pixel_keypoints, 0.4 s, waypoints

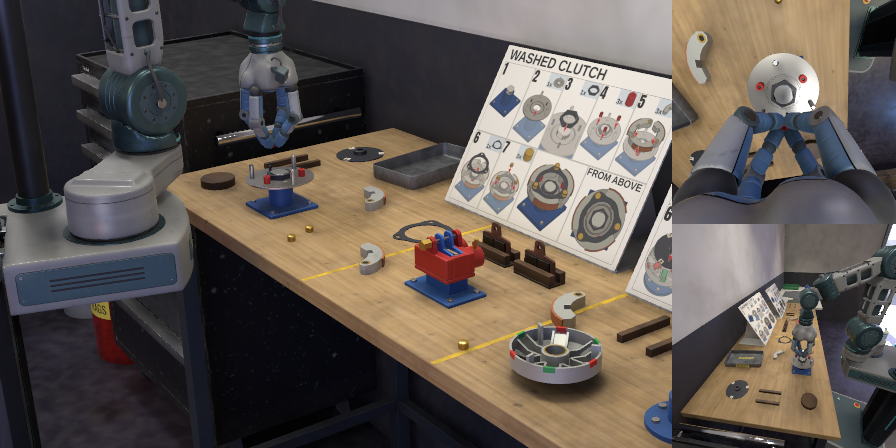R -115 -157 1942, 5 94 35, -89 -11 43, 6, tips 0 -12 156, 13 0 156, 0 13 157, -13 0 156. Base. Camera 654, -5 -94 -35

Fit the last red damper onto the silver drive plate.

R428299510438395512428394509t500506497i490500495m500490495r510500495 B500500500
